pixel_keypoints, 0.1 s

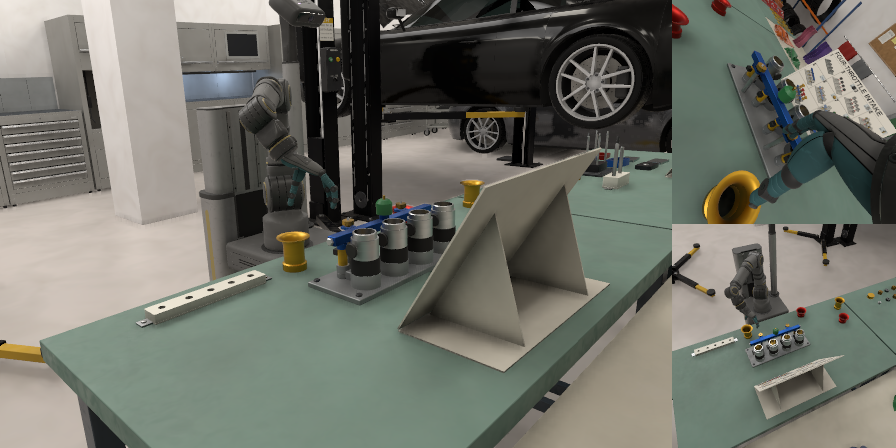R -52 -47 1143, 4 96 27, 96 3 -26, 81, tips 13 -11 103, 18 86 105, 3 89 105. Base. Camera 419, -4 -96 -28

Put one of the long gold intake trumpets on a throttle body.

R462398504442481490488477520t500500500i500504499m500500500 B500500500
